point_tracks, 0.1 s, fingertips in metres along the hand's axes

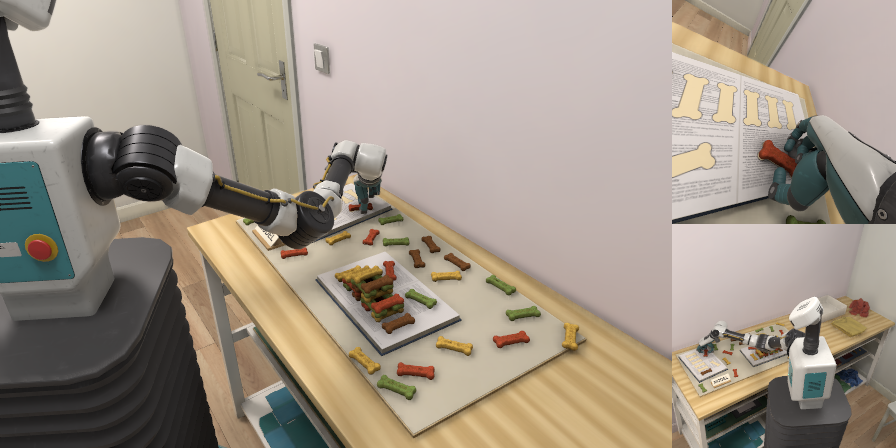R 76 -43 1468, 5 86 51, -7 -50 86, 15, tips 18 26 107, 18 67 108, 6 45 65, -10 42 58, -22 41 52. Base. Camera 734, -5 -86 -51
0: (360.5, 169.4, 1.407)
1: (362.3, 210.8, 1.453)
2: (360.9, 205.0, 1.483)
3 thumb: (0.018, 0.026, 0.107)
4 index: (0.018, 0.067, 0.108)
5 middle: (0.006, 0.045, 0.065)
6 ring: (-0.010, 0.042, 0.058)
7 little: (-0.022, 0.041, 0.052)
base: (0.000, 0.000, 0.000)

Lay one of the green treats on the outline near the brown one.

0: (362.5, 165.5, 1.398)
1: (364.0, 207.3, 1.444)
2: (363.0, 201.5, 1.474)
3 thumb: (0.017, 0.026, 0.107)
4 index: (0.017, 0.068, 0.108)
5 middle: (0.006, 0.044, 0.072)
6 ring: (-0.010, 0.040, 0.064)
7 little: (-0.022, 0.040, 0.054)
